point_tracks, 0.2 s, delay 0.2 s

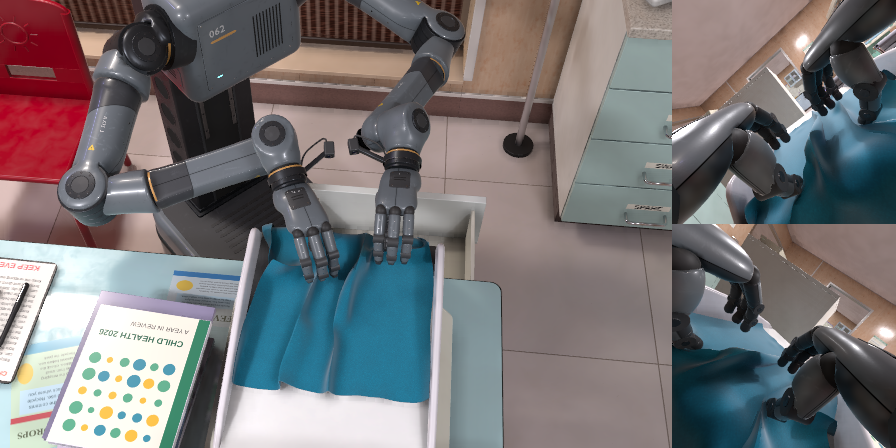R -23 64 1368, 18 88 43, 28 38 -88, 47, tips 18 14 123, 26 78 125, 6 78 124, -15 78 121. L 83 43 1377, -6 96 28, 9 -28 96, 48, tips 18 -13 123, 26 -78 125, 6 -78 124, -15 -78 121. Camera 2050, -1 -59 -81
0: (307.6, 196.9, 1.316)
1: (316.0, 253.2, 1.398)
2: (326.9, 270.1, 1.338)
3: (0.018, 0.014, 0.123)
4: (0.026, 0.078, 0.125)
5: (0.006, 0.078, 0.124)
6: (-0.015, 0.078, 0.121)
10: (389.9, 178.9, 1.344)
11: (385.1, 242.4, 1.410)
12: (383.9, 254.9, 1.345)
13: (0.018, -0.013, 0.123)
14: (0.026, -0.078, 0.125)
15: (0.006, -0.078, 0.124)
16: (-0.015, -0.078, 0.121)

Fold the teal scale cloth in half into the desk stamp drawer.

0: (305.9, 190.9, 1.301)
1: (312.7, 243.5, 1.392)
2: (320.5, 265.4, 1.331)
3: (0.017, 0.012, 0.124)
5: (0.006, 0.078, 0.125)
6: (-0.016, 0.078, 0.121)
10: (395.4, 177.2, 1.320)
11: (390.6, 236.7, 1.399)
12: (388.1, 253.7, 1.335)
13: (0.017, -0.013, 0.123)
16: (-0.016, -0.078, 0.121)
